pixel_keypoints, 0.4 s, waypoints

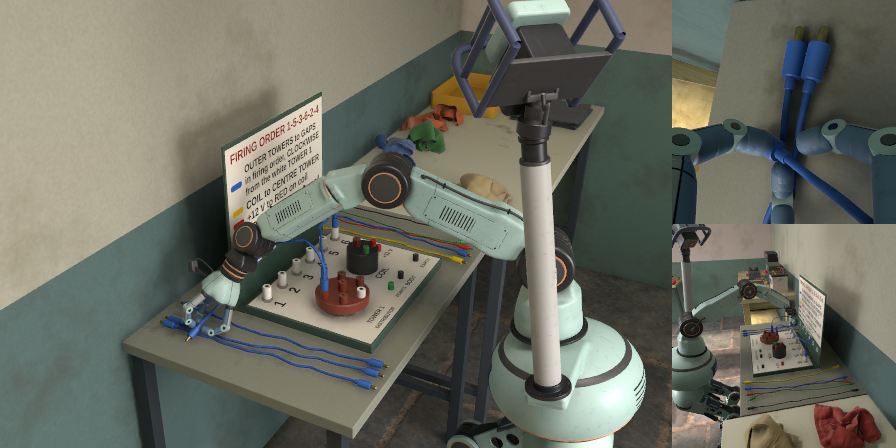R -327 243 1754, -55 82 14, 59 27 76, 21, tips 0 -19 133, 17 10 132, -16 8 132. Base. Camera 1048, 0 -89 -47

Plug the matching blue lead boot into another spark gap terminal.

R388593501355653502365656499t500501500i493496500m500501501 B500500500
